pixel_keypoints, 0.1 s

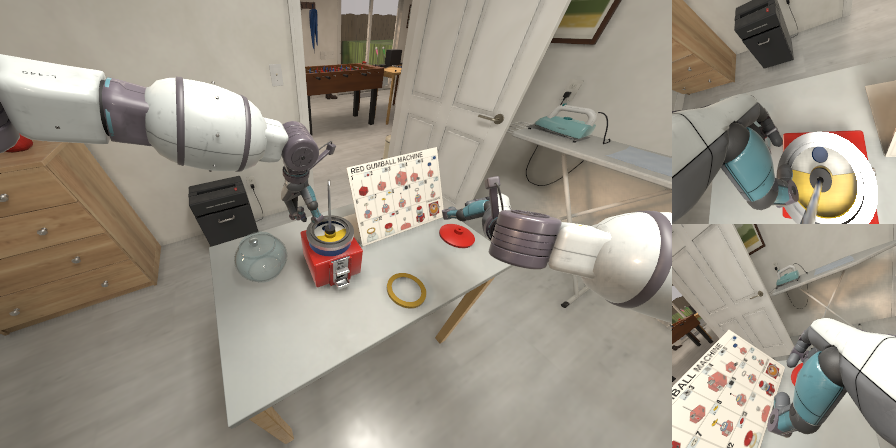R 335 -43 617, -35 -6 94, 91 -28 32, 28, tips 24 25 133, 24 92 135, 9 55 93. L -81 -4 685, 33 85 41, 69 7 -72, 19, tips 24 -31 133, 25 -86 136, 9 -54 93. Base. Head 0 41. Camera 1378, 0 -75 -66

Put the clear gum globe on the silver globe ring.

R665475500612479498627471502t500500500i500500500m500500500 L455434486474489491468489482t500500500i500501500m500500499 B500500500 E500500
